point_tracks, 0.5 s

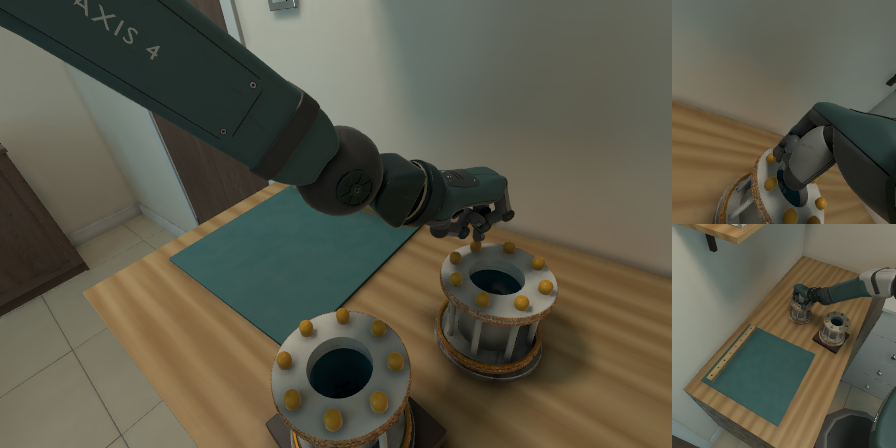R 181 14 434, 43 62 66, 84 -53 -5, 0, tips 21 44 80, 17 48 124, 6 44 74. Base. Camera 425, -13 -81 -57
0: (459.7, 165.2, 0.355)
1: (470.5, 238.3, 0.434)
2: (484.1, 230.0, 0.433)
3: (0.021, 0.044, 0.080)
4: (0.017, 0.048, 0.124)
5: (0.006, 0.044, 0.074)
base: (0.000, 0.000, 0.000)

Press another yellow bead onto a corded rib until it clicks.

0: (434.1, 170.9, 0.338)
1: (451.0, 245.4, 0.418)
2: (465.1, 236.6, 0.417)
3: (0.022, 0.044, 0.080)
4: (0.017, 0.047, 0.124)
